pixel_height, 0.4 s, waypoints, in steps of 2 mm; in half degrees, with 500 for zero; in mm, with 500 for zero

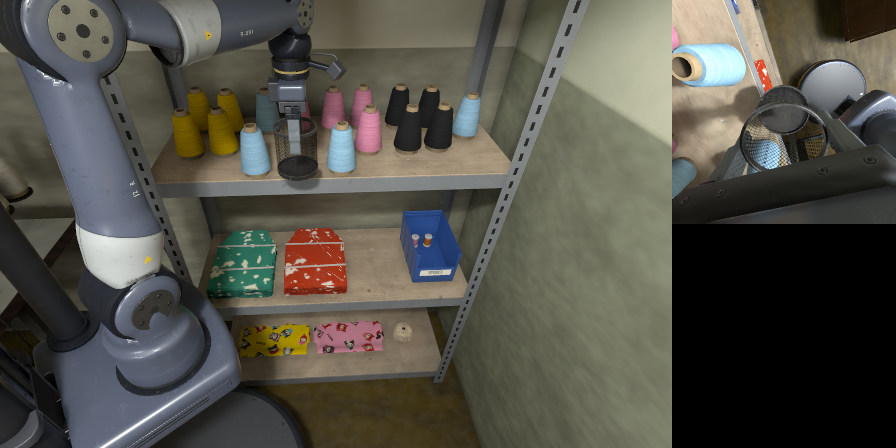R -79 341 683, 0 100 0, 5 0 -100, 85. Camera 1501, 0 64 77, 100 0 0

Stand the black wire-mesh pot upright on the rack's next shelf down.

R306166560499499500492
